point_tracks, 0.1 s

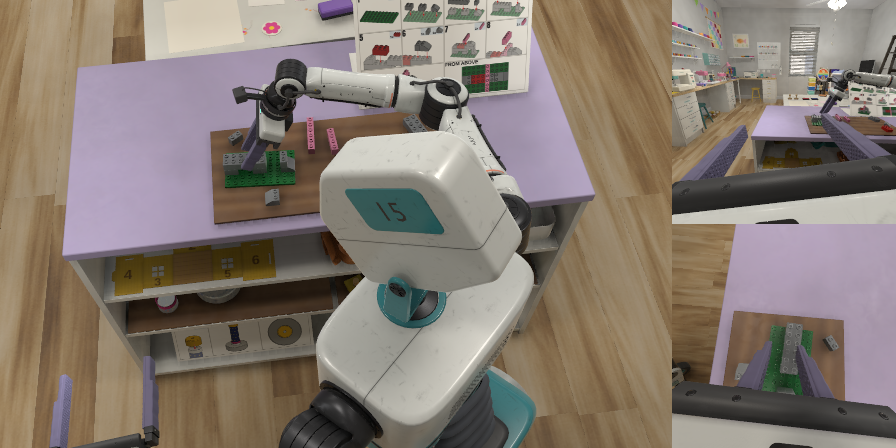R -194 -151 1630, -41 51 76, -6 -85 53, 42. L -363 240 1174, -14 -78 61, 97 -23 -6, 128. Base. Camera 2182, -1 -53 -85
0: (265.7, 121.5, 1.539)
1: (247.1, 165.9, 1.614)
2: (247.2, 143.7, 1.647)
10: (102.7, 447.2, 1.101)
11: (150.9, 364.3, 1.169)
12: (62.2, 384.1, 1.179)
base: (0.000, 0.000, 0.000)

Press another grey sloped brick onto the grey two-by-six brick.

0: (277.4, 133.1, 1.520)
1: (258.4, 178.0, 1.594)
2: (257.5, 155.3, 1.626)
10: (102.9, 447.2, 1.101)
11: (151.0, 364.2, 1.169)
12: (62.3, 384.2, 1.179)
